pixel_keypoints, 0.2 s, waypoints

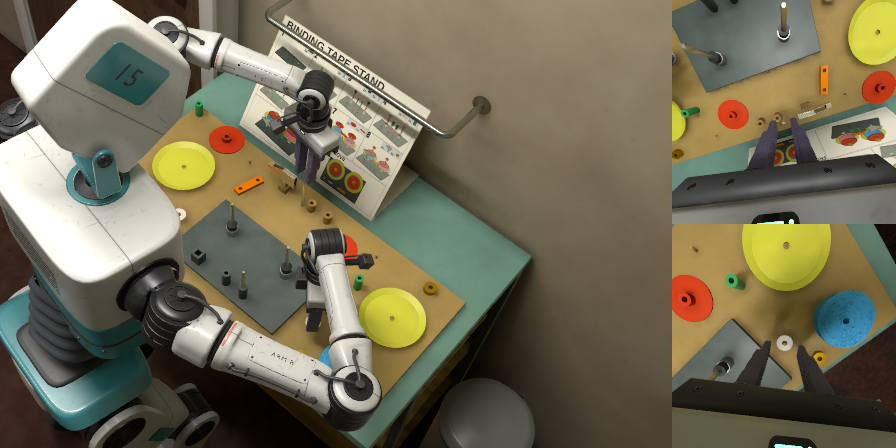R -48 186 1724, -12 57 81, 1 82 -57, 49. L -67 -113 1835, -11 57 81, -64 -67 38, 25. Base. Camera 1574, 11 -57 -82

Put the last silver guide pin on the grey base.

R483592504478615504478659504 L474370502463413502476433502 B500500500
